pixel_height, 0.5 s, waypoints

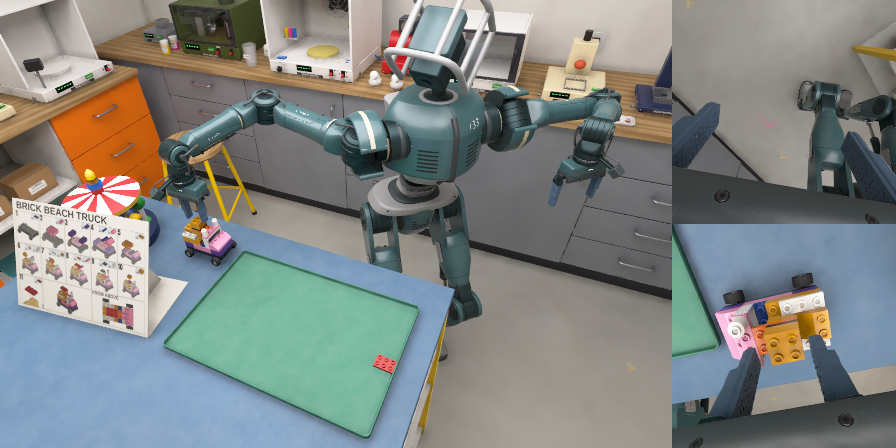R -439 768 942, 1 100 -1, -91 1 42, 45. L 621 758 950, 1 100 0, -97 1 -26, 110. Base. Camera 906, -3 66 75, 100 5 0

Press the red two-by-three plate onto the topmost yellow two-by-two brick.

R215222159500480500501 L571196148500500501500 B500500500
